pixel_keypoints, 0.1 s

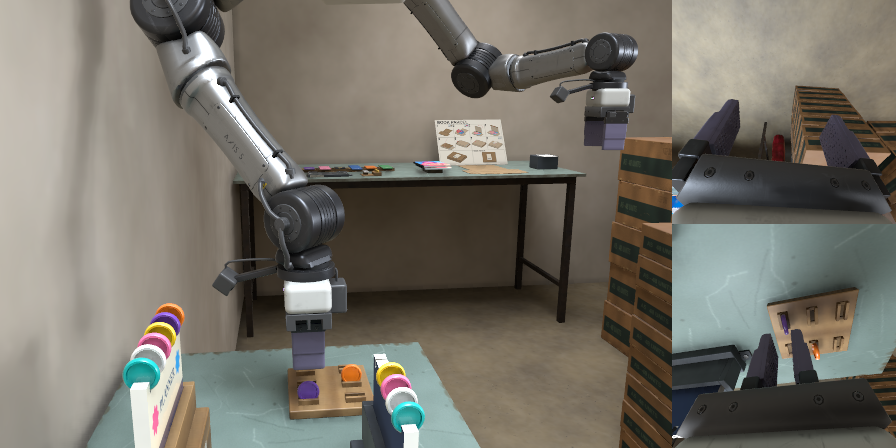R -35 162 721, 1 98 21, -10 -21 97, 19. L 538 -165 1163, 1 98 21, 9 -21 97, 94. Base. Camera 387, -1 -98 -21

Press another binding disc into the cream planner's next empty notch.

R469553499472702499471682499 L770285500 B500500500
